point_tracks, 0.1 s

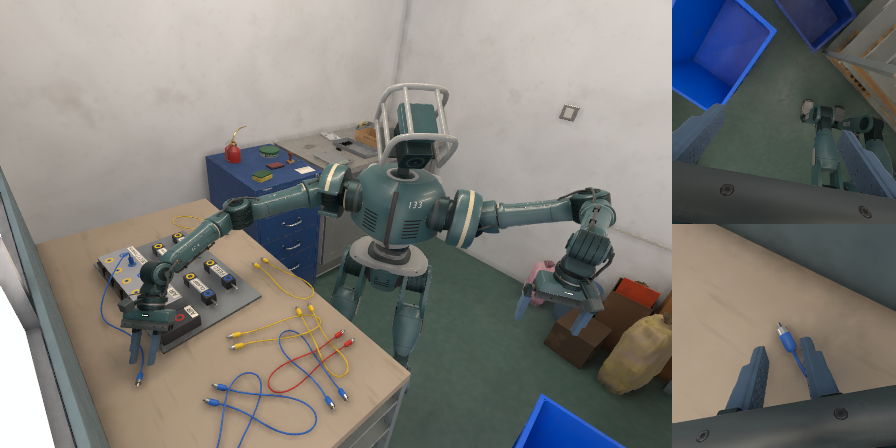R -471 329 866, -9 98 -15, -100 -10 -2, 32. L 484 223 815, -8 85 52, -95 -23 21, 110. Base. Camera 817, 8 -85 -52
0: (150.1, 307.9, 0.884)
1: (152.3, 359.0, 0.866)
2: (130.9, 357.1, 0.866)
10: (568.2, 280.4, 0.752)
11: (515.9, 312.4, 0.829)
12: (576.9, 328.6, 0.801)
base: (0.000, 0.000, 0.000)

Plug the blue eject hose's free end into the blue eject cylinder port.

0: (149.8, 310.5, 0.882)
1: (151.1, 362.0, 0.864)
2: (129.9, 359.6, 0.864)
10: (568.1, 280.3, 0.753)
11: (515.8, 312.4, 0.829)
12: (576.9, 328.5, 0.801)
